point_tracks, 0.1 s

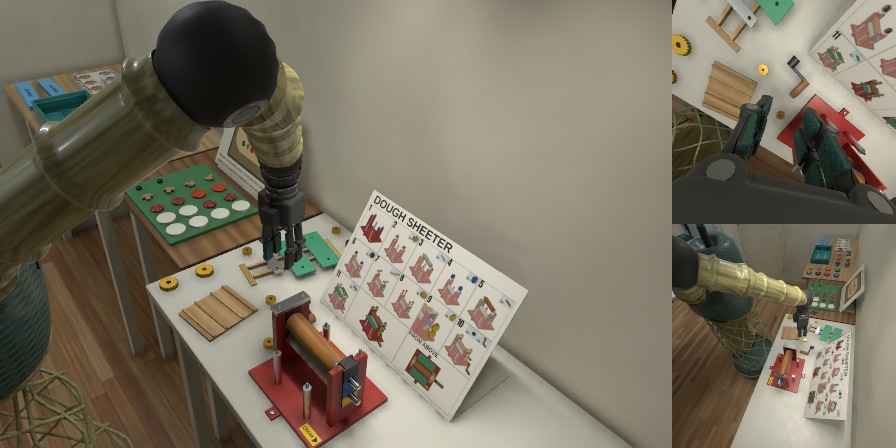R -111 59 1129, -4 82 57, 85 32 -41, 41. Base. Camera 913, 3 -82 -58
0: (280.7, 202.8, 1.060)
1: (270.1, 246.3, 1.141)
2: (293.8, 256.3, 1.116)
base: (0.000, 0.000, 0.000)

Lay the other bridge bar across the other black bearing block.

0: (277.5, 198.8, 1.110)
1: (264.8, 242.4, 1.185)
2: (292.9, 247.8, 1.173)
